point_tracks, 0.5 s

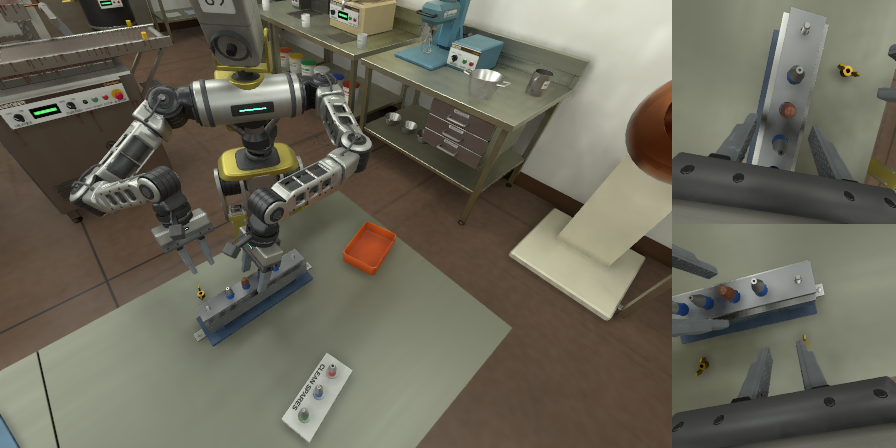R -321 94 741, 19 84 51, -76 45 -47, 31. L -198 127 752, -27 79 55, -65 -57 50, 64. Base. Camera 741, 4 -68 -73
0: (177.9, 220.0, 0.680)
1: (210.4, 257.2, 0.753)
2: (189.8, 268.2, 0.729)
10: (260.1, 237.9, 0.686)
11: (244.3, 264.7, 0.773)
12: (262.4, 287.5, 0.731)
base: (0.000, 0.000, 0.000)

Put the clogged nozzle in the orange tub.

10: (260.4, 240.4, 0.693)
11: (244.7, 266.7, 0.779)
12: (262.6, 289.5, 0.738)
